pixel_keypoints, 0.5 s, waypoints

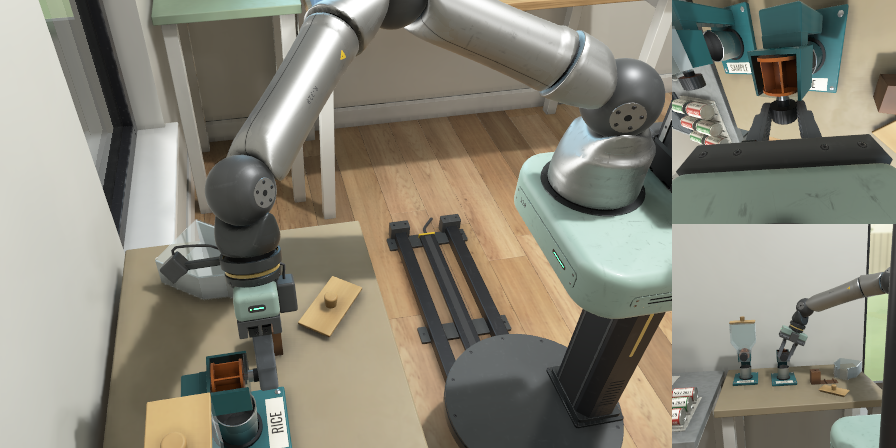R -82 175 738, 10 95 30, -15 -28 95, 32. Camera 752, -1 -74 -67

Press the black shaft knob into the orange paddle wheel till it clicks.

R419578502431738491428695512
